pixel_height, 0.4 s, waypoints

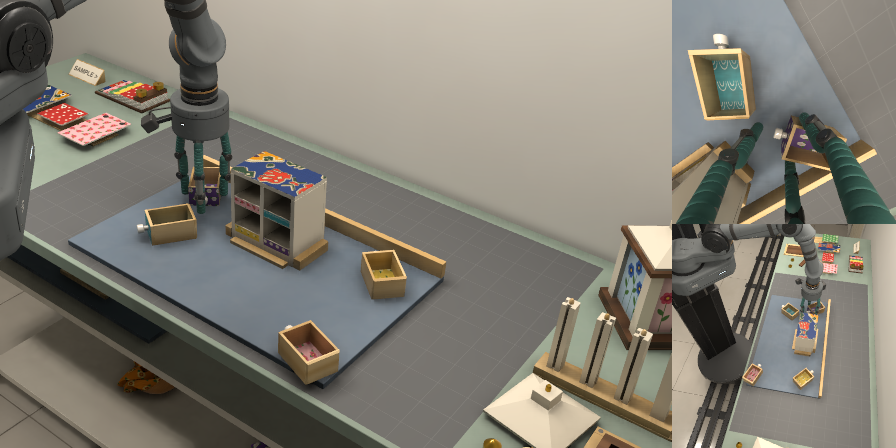R -203 822 1351, -1 100 4, -88 -2 48, 65. Base. Camera 864, 3 54 84, 100 -5 0

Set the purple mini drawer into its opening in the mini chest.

R200187058500500500490 B500500500
